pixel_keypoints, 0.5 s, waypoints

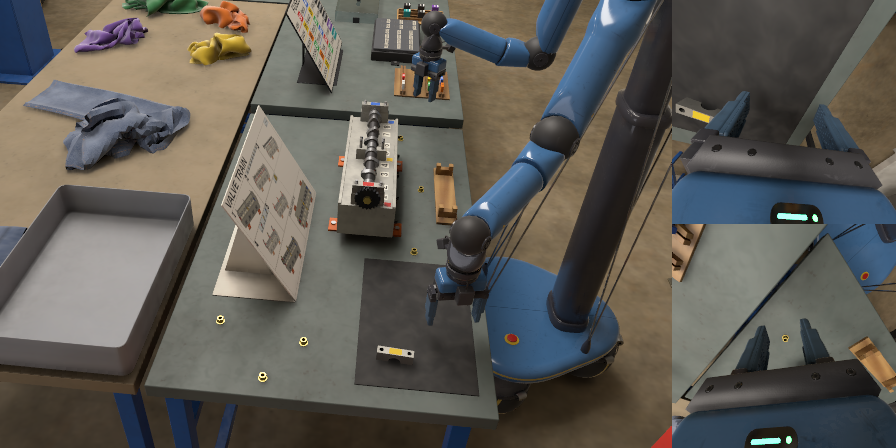R 276 -403 1990, -3 78 63, 76 43 -49, 44. L 248 195 1361, -3 78 63, 99 -5 11, 91. Base. Camera 1057, 4 -78 -63

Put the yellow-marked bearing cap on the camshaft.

R592252500 L624574500 B497530480
